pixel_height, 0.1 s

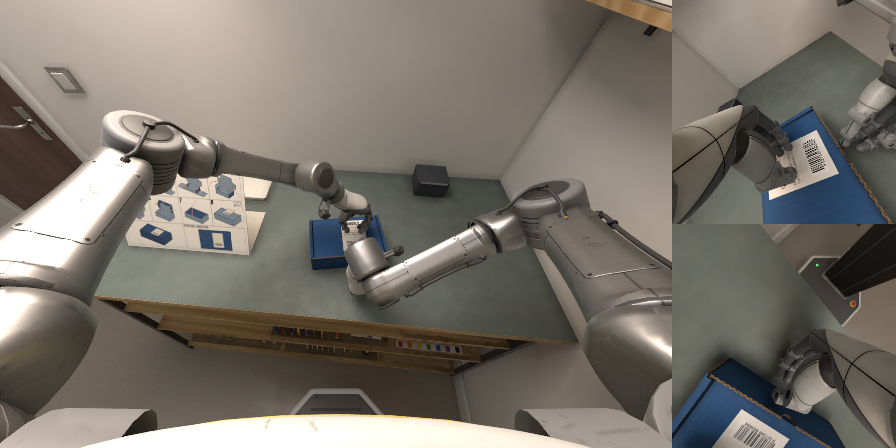R 70 663 372, -8 61 79, 6 79 -61, 16, tips 16 35 134, 26 67 135, 7 67 135, -11 43 71. L 55 603 476, -2 100 -1, -98 -3 -20, 24, tips 15 -31 134, 26 -70 135, 7 -72 135, -11 -43 71. Base. Head 0 50. Camera 700, 0 77 63, 100 0 0

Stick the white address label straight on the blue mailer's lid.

R358267036500500500501t500500500m500501500r500501500 L353221090500500500499t500499501i500499500m500501500r500500500 B500500500
